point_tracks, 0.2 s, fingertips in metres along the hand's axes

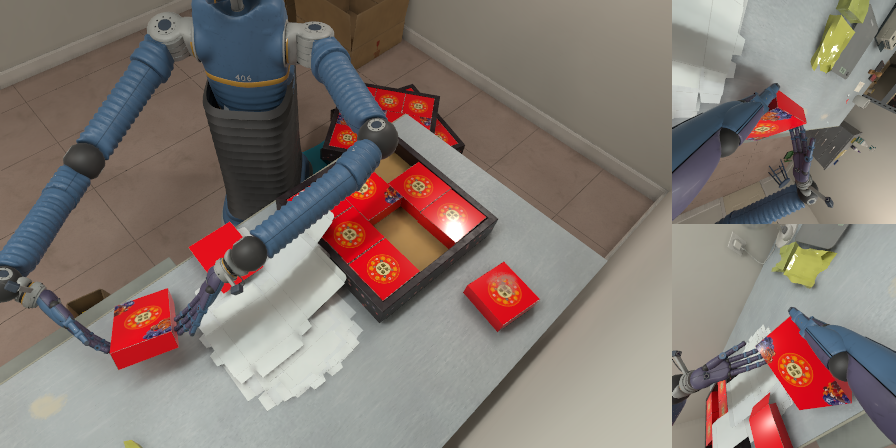R -573 192 1174, 94 -23 24, 21 97 11, 31, tips 62 120 84, 27 160 111, 3 173 117, -18 163 112. L -411 191 1127, -91 18 -37, 14 -71 -69, 31, tips 62 -120 84, 27 -160 111, 4 -173 117, -18 -163 112. Camera 2063, 3 -56 -83
0: (52.4, 313.6, 1.145)
1: (102.1, 290.4, 1.171)
2: (107.5, 310.1, 1.177)
3 thumb: (0.062, 0.120, 0.084)
4 index: (0.027, 0.160, 0.111)
5 middle: (0.003, 0.173, 0.117)
6 ring: (-0.018, 0.163, 0.112)
10: (213.4, 291.3, 1.172)
11: (161.7, 296.4, 1.110)
12: (164.1, 309.3, 1.145)
13 thumb: (0.062, -0.120, 0.084)
14 index: (0.027, -0.160, 0.111)
15 middle: (0.004, -0.173, 0.117)
16 ring: (-0.018, -0.163, 0.112)

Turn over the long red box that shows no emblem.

0: (63.3, 326.7, 1.177)
1: (111.8, 304.1, 1.205)
2: (116.3, 322.9, 1.205)
5 middle: (0.003, 0.168, 0.121)
6 ring: (-0.018, 0.162, 0.112)
10: (215.3, 302.5, 1.192)
11: (164.3, 307.9, 1.134)
12: (167.2, 321.1, 1.166)
13 thumb: (0.062, -0.121, 0.084)
14 index: (0.027, -0.161, 0.111)
15 middle: (0.004, -0.169, 0.120)
16 ring: (-0.018, -0.162, 0.112)
